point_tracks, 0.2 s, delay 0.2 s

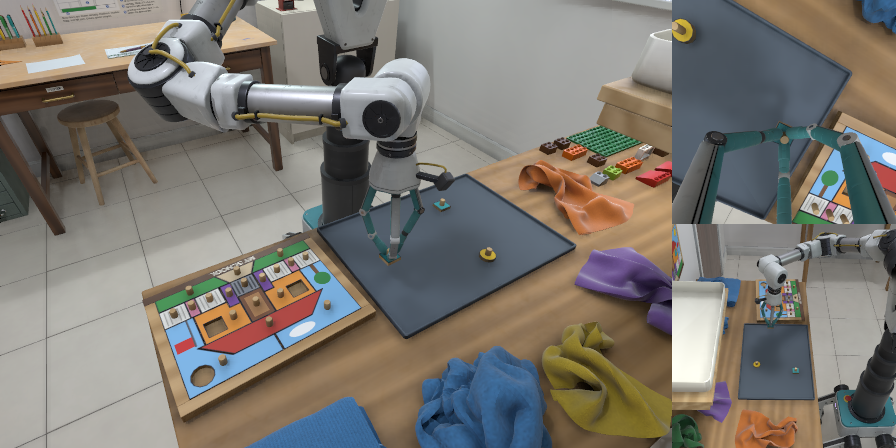R 100 49 722, 4 80 60, -88 31 -35, 6, tips 0 -9 198, 8 5 198, -9 6 199. Base. Camera 1288, -1 -77 -64
0: (392.6, 194.6, 0.650)
1: (395.7, 247.5, 0.727)
2: (383.6, 252.3, 0.718)
3: (0.000, -0.009, 0.198)
4: (0.008, 0.005, 0.198)
5: (-0.009, 0.006, 0.199)
base: (0.000, 0.000, 0.000)

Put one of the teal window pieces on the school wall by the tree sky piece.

0: (325.4, 206.2, 0.628)
1: (333.6, 260.0, 0.703)
2: (323.7, 264.0, 0.696)
3: (0.000, 0.003, 0.193)
4: (-0.008, -0.004, 0.191)
5: (0.008, -0.004, 0.191)
